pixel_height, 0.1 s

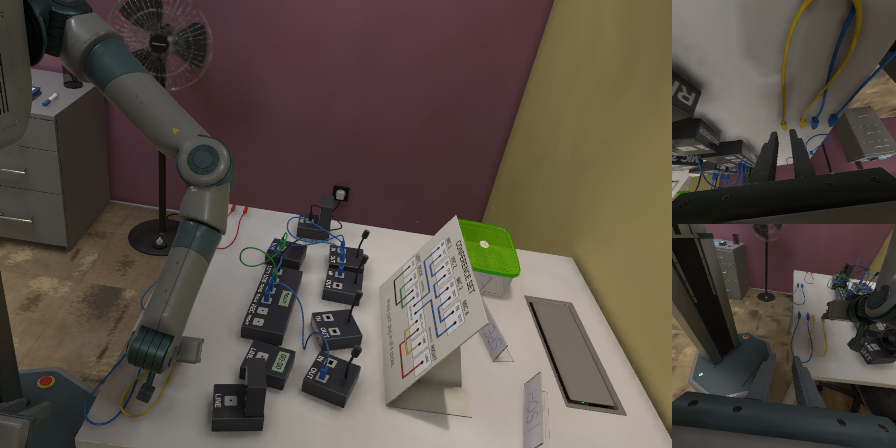R -388 823 662, 6 60 80, 100 0 -7, 30. L -202 901 929, 2 66 75, -100 0 2, 21. Base. Camera 949, 8 51 86, 99 -15 0

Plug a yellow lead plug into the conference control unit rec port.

R030408126 L182342028504500500500 B500500500
